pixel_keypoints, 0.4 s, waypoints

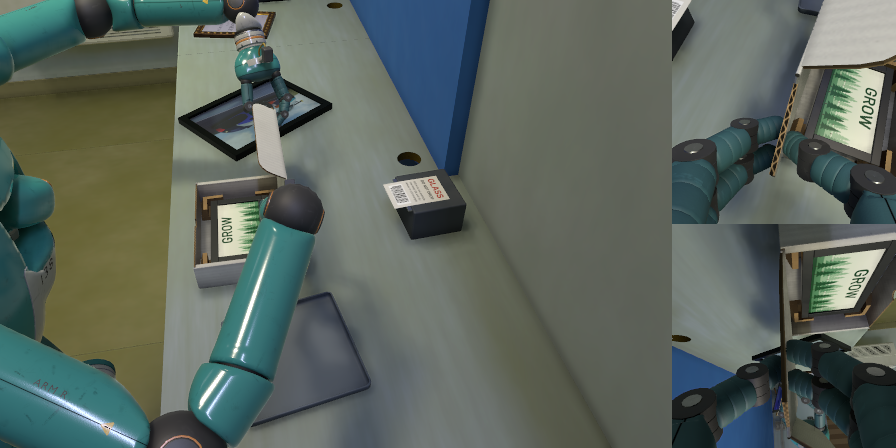R -78 -22 910, -11 -3 99, -99 6 -11, 0, tips 0 -7 145, 12 8 146, -12 8 146. L -127 -204 1108, 26 96 10, -89 28 -35, 0, tips 0 6 145, 12 -6 146, -12 -10 147. Base. Camera 787, -1 -73 -69

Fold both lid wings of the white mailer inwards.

R418474504450481497439477505t500520488i500484492m500484492 L407263489425351493437345498t500478487i500516492m500520490 B500500500
